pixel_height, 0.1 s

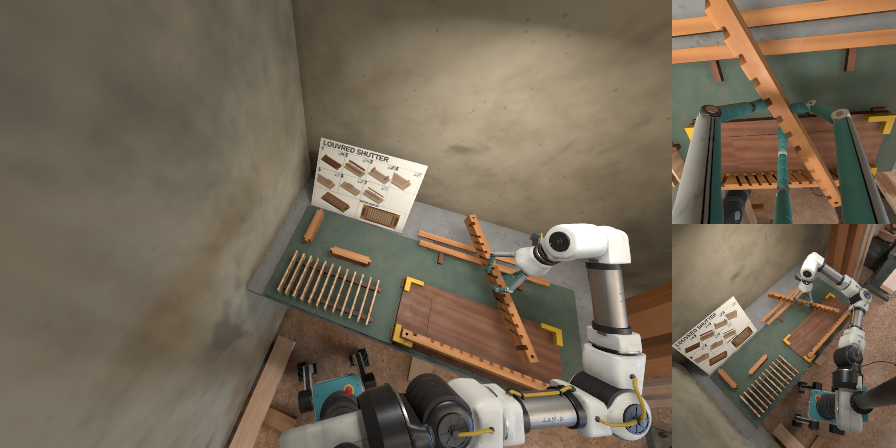R 548 781 239, -2 100 0, 58 1 -82, 40, tips 0 -32 201, 15 9 201, -27 13 200. Base. Camera 915, 1 87 50, 100 -1 0

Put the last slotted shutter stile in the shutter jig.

R494286131500458502485t500502500i481490493m508503499 B500500500
